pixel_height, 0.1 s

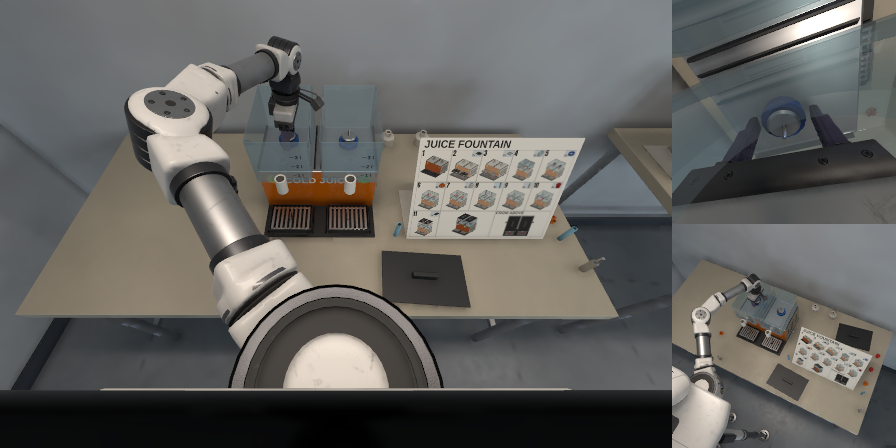R -138 527 629, -10 100 1, -7 0 -100, 69. Base. Head 0 58. Camera 727, 0 85 53, 100 0 0

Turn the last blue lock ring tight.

R288136201500442500500 B500500500 E500500
